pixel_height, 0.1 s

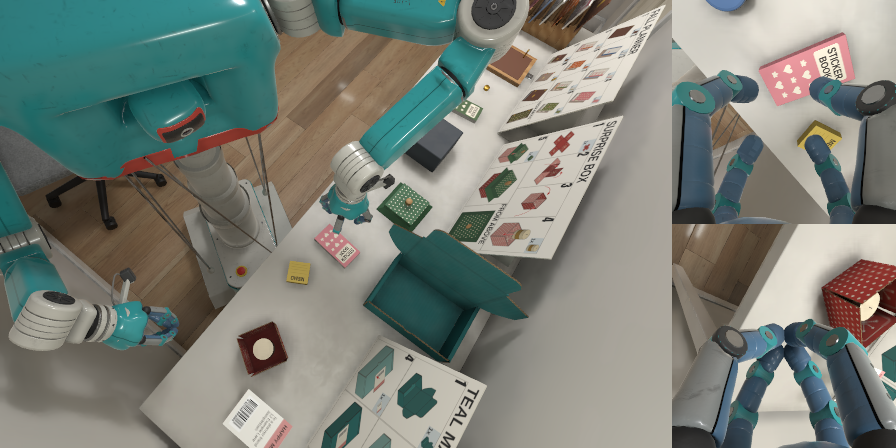R -278 745 47, 51 86 0, 61 -37 -70, 4, tips 0 -9 123, 9 0 124, 0 9 124, -9 0 124. L 74 718 291, 0 100 1, 93 1 -37, 50, tips 0 31 123, 31 0 123, 0 -32 123, -31 0 123. Base. Camera 856, 7 93 35, 100 -8 0

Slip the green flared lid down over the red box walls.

R169327111500500500499t500500500i499500500m500499500r501500500 L361204133500500500499i500500500m500500500r500500500 B500500500
